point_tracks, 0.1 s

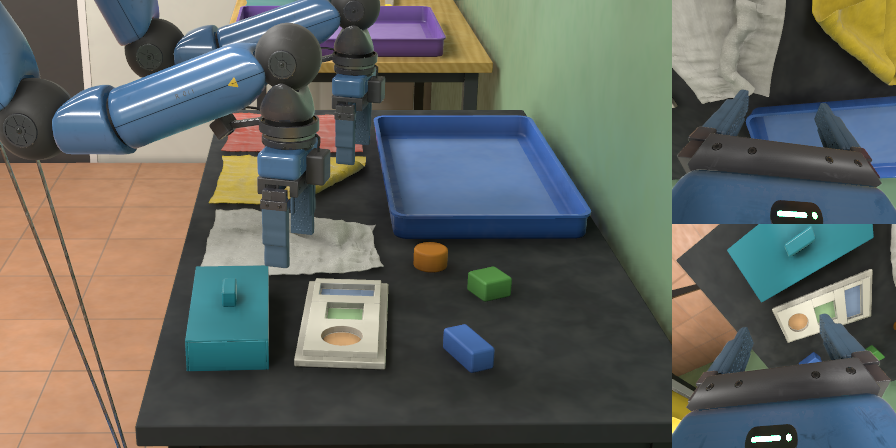R -55 19 1323, -1 93 38, 26 -36 90, 94. L 28 -123 1755, -1 93 38, 26 -36 90, 94. Base. Camera 673, 1 -93 -38
0: (288.3, 143.4, 1.277)
1: (274.8, 257.3, 1.272)
2: (302.6, 221.5, 1.374)
10: (353.6, 71.9, 1.710)
11: (361.0, 135.0, 1.806)
12: (343.8, 156.6, 1.704)
base: (0.000, 0.000, 0.000)

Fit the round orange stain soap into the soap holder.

0: (288.5, 143.7, 1.277)
1: (275.0, 257.6, 1.272)
2: (302.8, 221.7, 1.374)
10: (353.8, 72.1, 1.710)
11: (361.2, 135.2, 1.806)
12: (343.9, 156.8, 1.704)
